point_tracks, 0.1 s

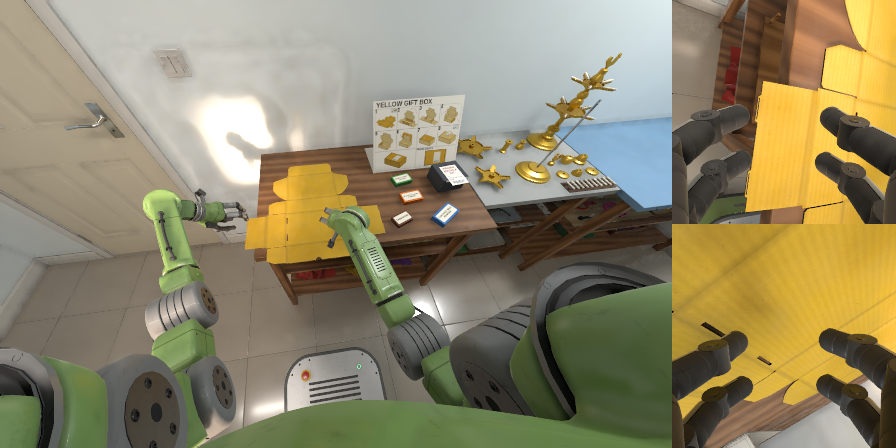R -1 -10 840, -17 -4 98, -88 -44 -17, 48, tips 18 -32 147, 18 32 147, -18 32 147, -18 -32 147. L -362 -19 820, 37 11 92, 84 -47 -28, 48, tips 18 32 147, 18 -32 147, -18 -32 147, -18 32 147. Base. Head -8 55. Camera 1521, 0 -57 -82
0: (341.1, 221.4, 0.722)
1: (342.6, 224.4, 0.846)
2: (326.6, 216.4, 0.834)
3: (0.018, -0.032, 0.147)
4: (0.018, 0.032, 0.147)
5: (-0.018, 0.032, 0.147)
6: (-0.018, -0.032, 0.147)
10: (206.9, 212.9, 0.709)
11: (242.9, 213.3, 0.811)
12: (229.7, 222.2, 0.830)
13: (0.018, 0.032, 0.147)
14: (0.018, -0.032, 0.147)
15: (-0.018, -0.032, 0.147)
16: (-0.018, 0.032, 0.147)
base: (0.000, 0.000, 0.000)
head: (-0.141, 0.959)

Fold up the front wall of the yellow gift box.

0: (334.9, 234.1, 0.699)
1: (335.0, 236.0, 0.823)
2: (320.9, 224.4, 0.809)
5: (-0.018, 0.032, 0.146)
6: (-0.018, -0.032, 0.146)
10: (201.2, 217.2, 0.701)
11: (241.3, 215.5, 0.788)
12: (231.2, 227.1, 0.813)
